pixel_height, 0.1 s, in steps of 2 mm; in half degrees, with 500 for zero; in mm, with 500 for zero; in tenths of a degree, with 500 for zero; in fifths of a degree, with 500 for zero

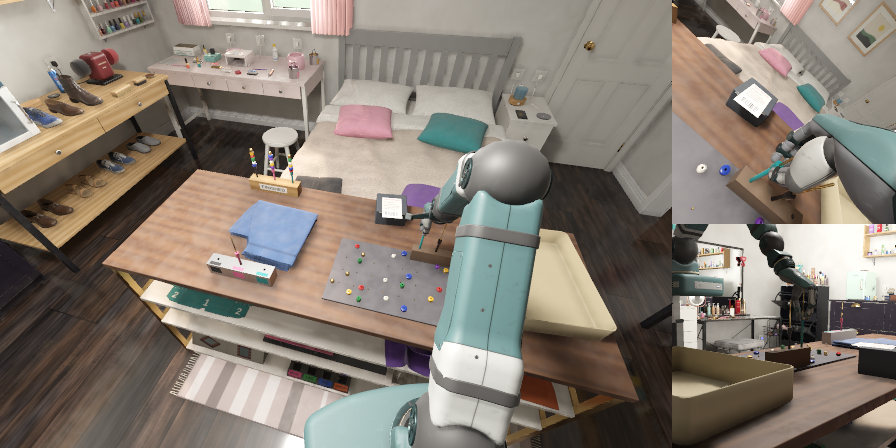R 289 702 658, 0 100 1, 25 -1 97, 5, tips 16 35 124, 24 55 125, 6 54 126. Base. Head -8 47. Camera 1677, 0 72 70, 100 0 0

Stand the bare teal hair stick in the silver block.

R422221507499497500495t500507498i498497499m500496498 B500500500
